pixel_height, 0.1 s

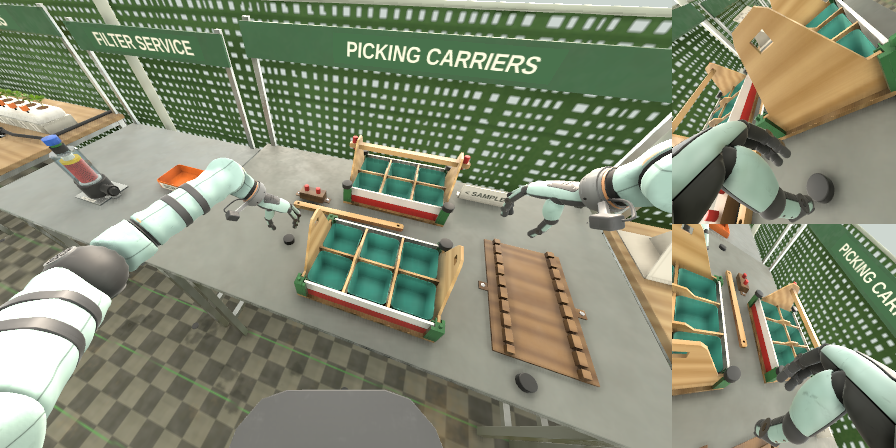R 358 336 302, 0 100 0, -35 0 94, 45, tips 12 10 105, 18 68 106, 3 68 106. L -149 501 435, 1 100 -1, -98 0 -19, 46, tips 13 -10 105, 18 -68 105, 3 -69 106. Base. Head 0 42. Camera 578, 0 75 66, 100 0 0

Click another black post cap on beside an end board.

R519220242500500500499t500500500m500500500 L286229054501502500501t500500500i500499501m500500500 B500500500
